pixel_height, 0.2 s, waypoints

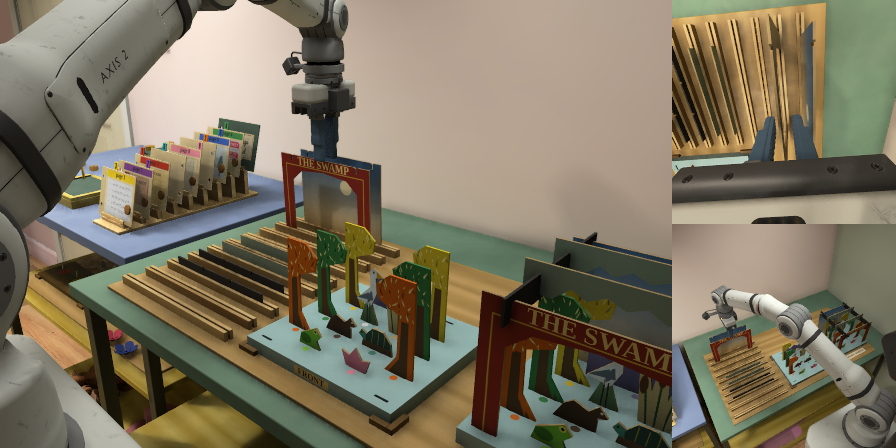R -22 228 996, 0 100 0, 68 0 73, 19. Base. Camera 411, 0 34 94, 100 1 0

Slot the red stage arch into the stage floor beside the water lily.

R324166157500500500500
